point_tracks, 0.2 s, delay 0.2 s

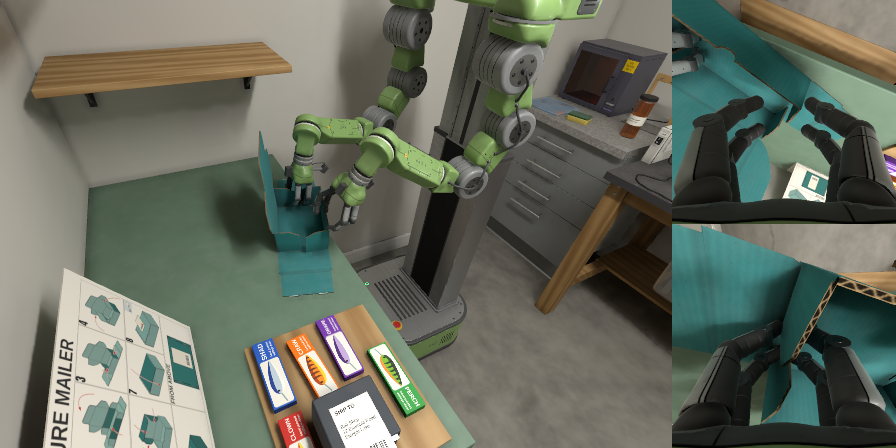R -131 -72 1196, -19 80 57, 44 59 -68, 0, tips 18 -7 146, 18 7 145, -18 5 145, -18 -10 147. L -21 -17 1000, -50 65 57, 57 74 -35, 45, tips 18 30 147, 18 -31 147, -18 -31 147, -18 30 147. Base. Camera 1550, 4 -77 -64
0: (300.3, 169.2, 1.128)
1: (294.4, 199.5, 1.203)
2: (296.6, 202.8, 1.190)
3: (0.018, -0.007, 0.146)
4: (0.018, 0.007, 0.145)
5: (-0.018, 0.005, 0.145)
6: (-0.018, -0.010, 0.147)
10: (350.3, 186.1, 0.932)
11: (334.2, 225.6, 0.989)
12: (320.9, 208.3, 1.011)
13: (0.018, 0.030, 0.147)
14: (0.018, -0.031, 0.147)
15: (-0.018, -0.031, 0.147)
16: (-0.018, 0.030, 0.147)
base: (0.000, 0.000, 0.000)

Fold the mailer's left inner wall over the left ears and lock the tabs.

0: (301.1, 171.5, 1.136)
1: (295.5, 201.5, 1.211)
2: (297.7, 204.9, 1.197)
3: (0.018, 0.006, 0.140)
4: (0.018, -0.010, 0.137)
5: (-0.018, -0.010, 0.137)
6: (-0.018, 0.011, 0.137)
10: (350.8, 188.1, 0.941)
11: (331.2, 223.9, 1.001)
12: (321.3, 210.5, 1.015)
13: (0.018, 0.021, 0.145)
14: (0.018, -0.020, 0.144)
15: (-0.018, -0.020, 0.145)
16: (-0.018, 0.020, 0.145)
